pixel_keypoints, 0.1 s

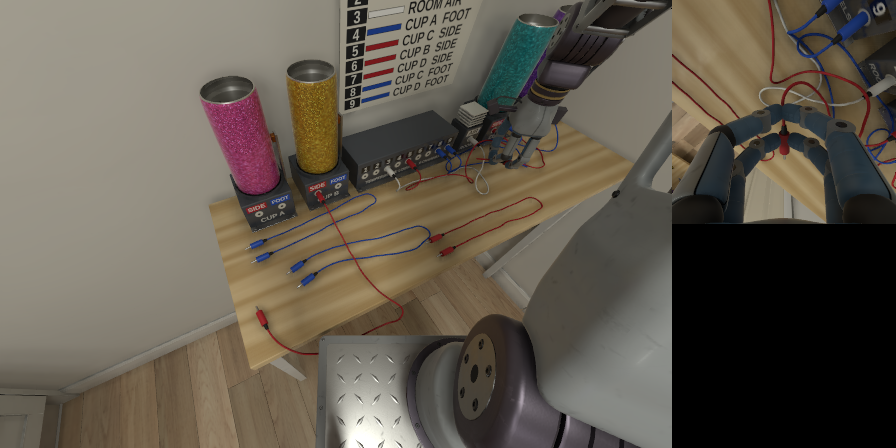R 397 -155 605, 0 57 82, 20 -80 56, 0, tips 18 -7 144, 18 4 143, -18 11 145, -18 -11 145. Base. Head 0 55. Camera 493, 0 -58 -82

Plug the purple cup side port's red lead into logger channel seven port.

R680335495653408496647400496t500514493i500480489m500474486r500526486
